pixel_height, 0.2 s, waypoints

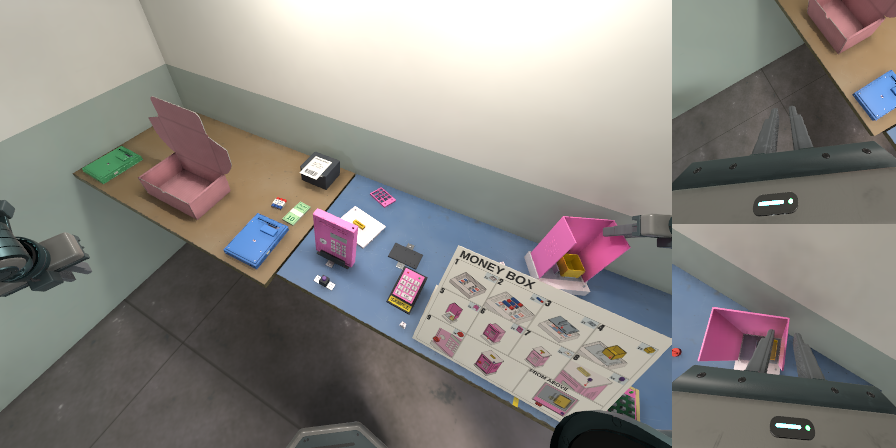R 753 649 499, 6 84 54, 99 0 -11, 36. L -549 565 330, -30 87 40, 80 0 60, 20. Base. Camera 856, 0 78 63, 100 0 0

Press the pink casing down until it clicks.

R622224242498499500528 L076271291500500500500 B500500500
